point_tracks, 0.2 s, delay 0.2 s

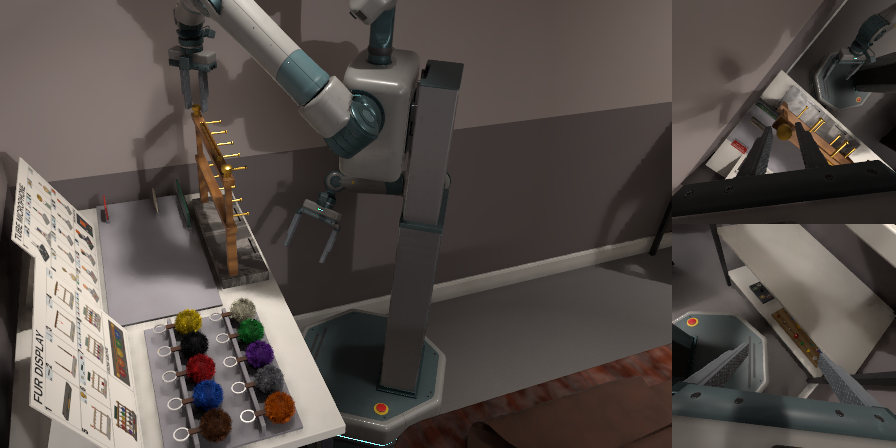R -107 93 2028, -40 92 3, -88 -39 27, 128. L -414 -350 1769, -5 84 54, 94 22 -26, 42. Base. Camera 1828, 5 -84 -54
0: (317.6, 217.9, 2.025)
1: (322.6, 259.2, 2.008)
2: (284.8, 241.6, 2.048)
10: (192.1, 65.1, 1.704)
11: (204.6, 106.6, 1.761)
12: (186.2, 103.1, 1.777)
base: (0.000, 0.000, 0.000)

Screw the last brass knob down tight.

0: (317.6, 217.9, 2.024)
1: (322.6, 259.2, 2.008)
2: (284.8, 241.6, 2.048)
10: (192.3, 65.1, 1.704)
11: (198.8, 105.6, 1.766)
12: (192.3, 104.3, 1.772)
